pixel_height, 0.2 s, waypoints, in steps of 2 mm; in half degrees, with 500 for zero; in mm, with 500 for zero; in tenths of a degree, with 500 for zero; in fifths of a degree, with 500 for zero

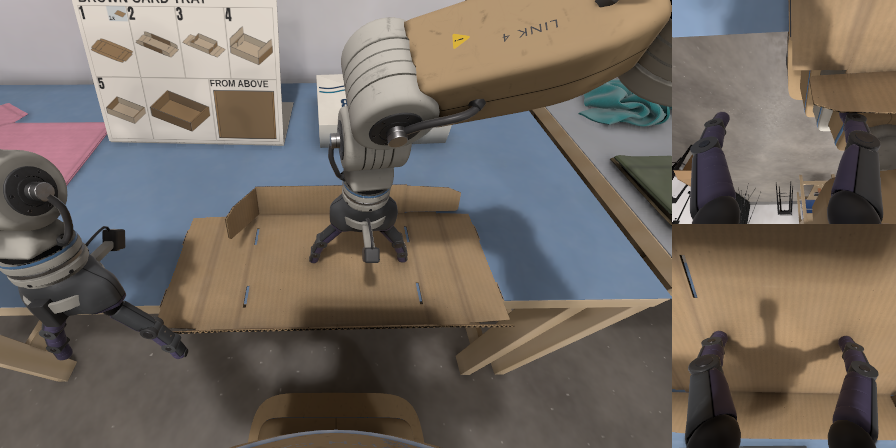R 38 420 259, 0 100 0, -100 0 -1, 126, tips 0 -75 146, 0 74 146. L -278 396 103, 0 96 -27, 100 0 1, 126, tips 0 74 146, 0 -74 147. Base. Head 0 52. Camera 1235, 0 79 62, 100 0 0

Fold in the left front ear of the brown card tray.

R357258403499501500492t500509503i500489503 L121338420500499500500t500501500i500501500 B500500500 E503499
